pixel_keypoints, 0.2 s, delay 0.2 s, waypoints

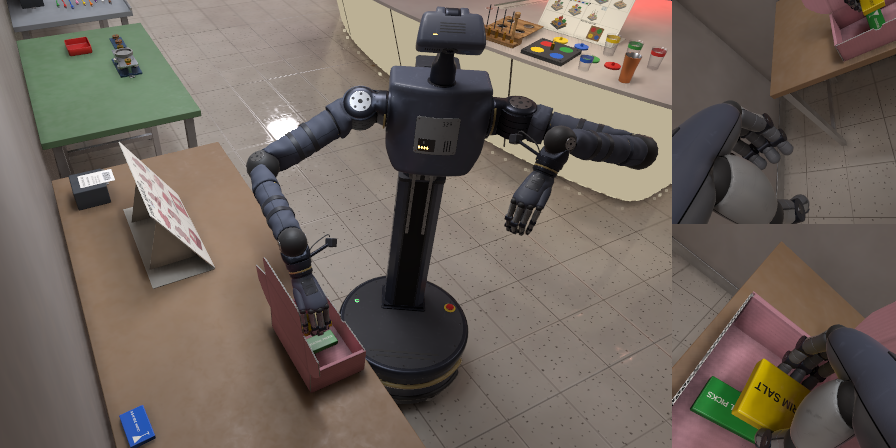R -51 250 1473, -3 77 64, 48 57 -66, 51, tips 15 12 125, 21 77 125, 3 78 125, -12 78 121, -28 73 109. L 455 -5 1433, -2 77 64, 64 -48 60, 40, tips 15 -20 124, 21 -75 126, 4 -75 126, -12 -75 122, -27 -77 109. Base. Camera 2045, 3 -77 -64

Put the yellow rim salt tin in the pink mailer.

R480602507475638503485660510t501519498i500489498m500495499r499498500l500500500 L689438500684486502672505499t500499500i500500500m500500500r500499500l500500500 B500500500
